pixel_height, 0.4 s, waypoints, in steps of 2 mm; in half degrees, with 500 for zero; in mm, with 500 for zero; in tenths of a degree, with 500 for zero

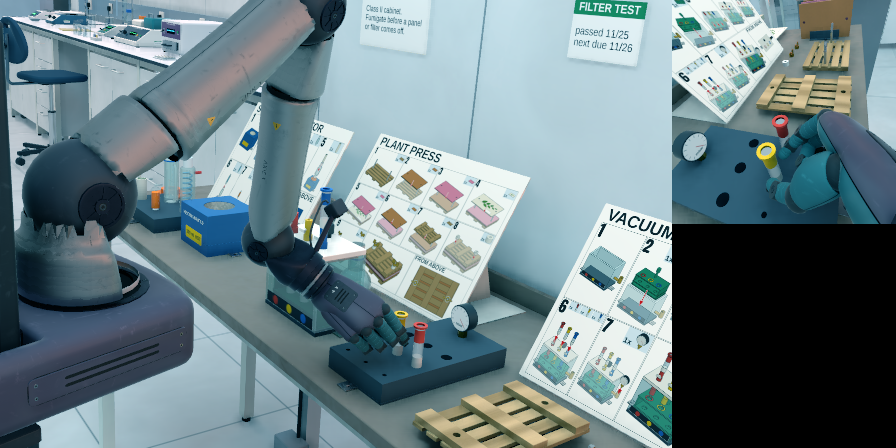R 118 491 1062, 57 71 42, 59 0 -81, 14, tips 16 27 124, 15 67 125, 6 44 74, -10 40 66, -21 39 60. Base. Camera 1340, 2 29 96, 100 -7 0

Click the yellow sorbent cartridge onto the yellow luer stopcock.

R396338420500500500499t500499500i500500500m500500500r500500500l500500499 B500500500
